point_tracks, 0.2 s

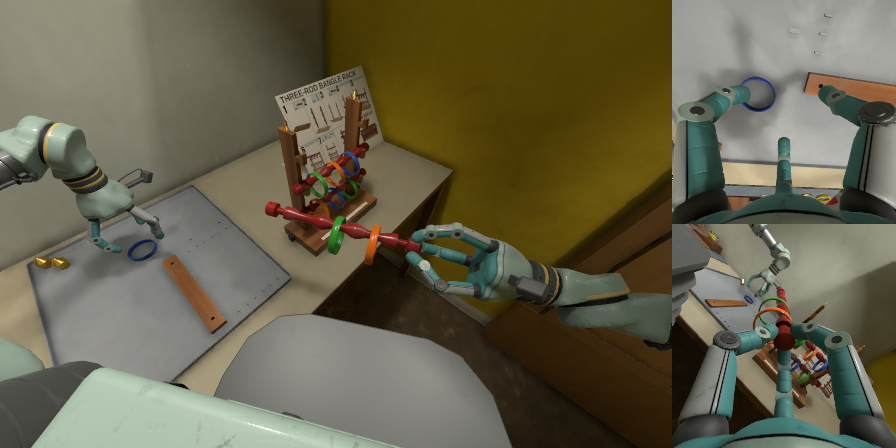R 127 37 375, -94 -29 18, 34 -85 42, 19, tips 0 -16 146, 15 8 146, -17 10 146. L -484 24 591, 2 68 73, 100 4 -6, 85, tips 0 51 146, 44 -25 147, -44 -25 146. Base. Head 12 48. Camera 553, 0 -67 -75
0: (498.8, 271.6, 0.353)
1: (414.1, 258.1, 0.367)
2: (419.0, 235.9, 0.383)
3: (0.000, -0.016, 0.146)
4: (0.015, 0.008, 0.146)
5: (-0.017, 0.010, 0.146)
10: (101.5, 195.3, 0.503)
11: (157.8, 233.5, 0.588)
12: (117.1, 231.8, 0.594)
13: (0.000, 0.051, 0.146)
14: (0.044, -0.025, 0.147)
15: (-0.044, -0.025, 0.146)
base: (0.000, 0.000, 0.000)
head: (0.210, 0.838)

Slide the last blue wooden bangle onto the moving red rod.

0: (498.4, 271.5, 0.354)
1: (414.9, 253.5, 0.370)
2: (417.9, 239.8, 0.380)
3: (-0.002, 0.005, 0.134)
4: (-0.014, -0.006, 0.125)
5: (0.013, -0.008, 0.124)
10: (97.9, 205.5, 0.535)
11: (151.7, 240.1, 0.621)
12: (113.0, 237.7, 0.628)
head: (0.207, 0.838)
